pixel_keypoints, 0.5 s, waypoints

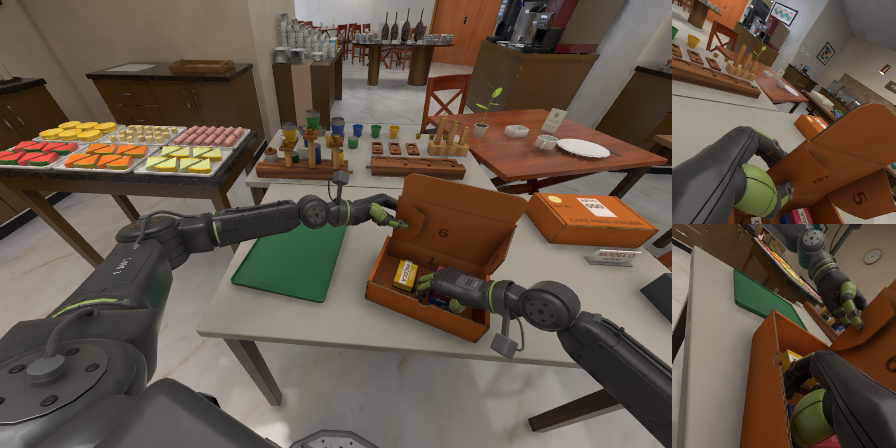R 217 182 568, -19 59 79, -69 -65 32, 26, tips 15 27 124, 24 67 125, 7 67 126, -10 40 66, -21 39 60. L 166 -3 574, 86 50 -9, -42 61 -67, 7, tips 14 -40 122, 23 -61 125, 6 -64 124, -10 -43 56, -22 -42 51. Base. Head 25 42. Camera 1339, 0 -74 -67

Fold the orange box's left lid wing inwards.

R621591510601634506582607510t500492501i501500500m500500500l500500500 L526459501566514466574483532t503537501i501480500m500484501r500503508l500501506 B500500500 E499500
